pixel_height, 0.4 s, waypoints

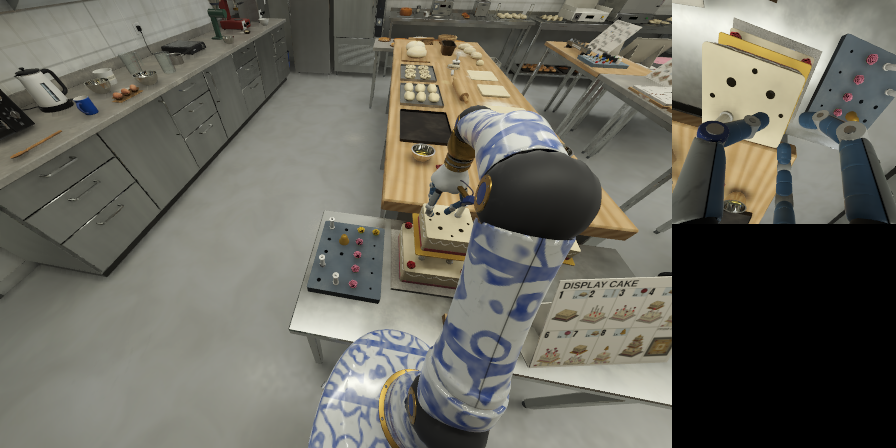R 298 485 477, 2 100 0, -93 2 36, 40, tips 0 -28 147, 24 14 146, -24 14 146. Base. Camera 800, 0 76 65, 100 0 0

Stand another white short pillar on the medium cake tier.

R393234240500538502501t500501500i499500500m500500500 B500500500
